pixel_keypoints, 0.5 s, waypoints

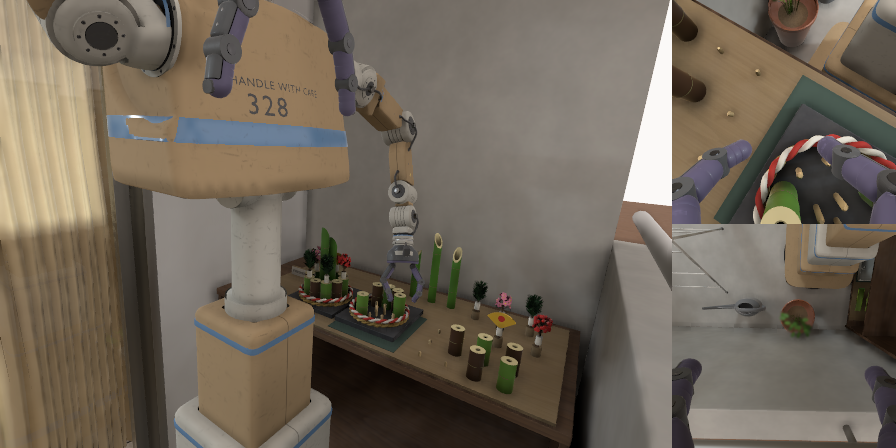R -32 -108 293, -5 97 23, 59 -16 80, 126, tips 0 -74 146, 0 74 147. L 191 210 1047, -4 98 -19, -100 -4 1, 52, tips 0 35 146, 0 -34 147. Base. Camera 560, 5 -97 -23

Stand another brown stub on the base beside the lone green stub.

R464095499 L617573412608643409633638437t500500500i500500500 B500500500
